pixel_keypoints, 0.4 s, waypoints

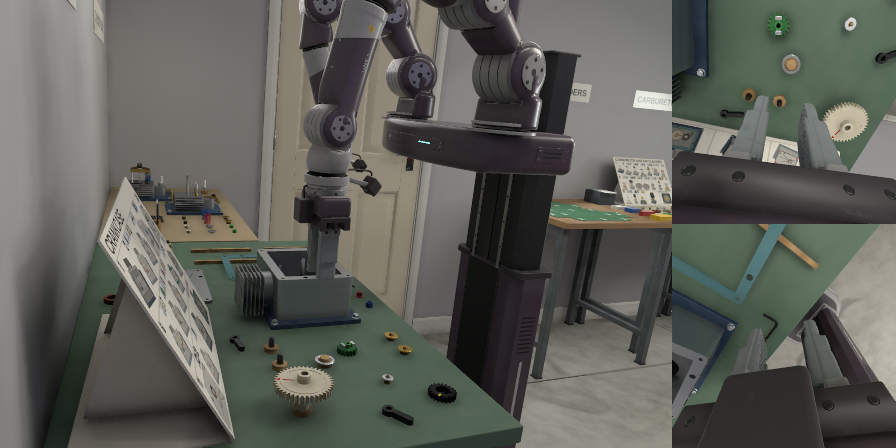R -21 -29 1331, -7 97 22, 42 -18 89, 40. L -24 71 832, -7 97 23, 38 24 -89, 32. Base. Camera 426, 8 -97 -23

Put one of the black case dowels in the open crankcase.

R496421523487491524499487521 L438540560439651560429633556 B500500500
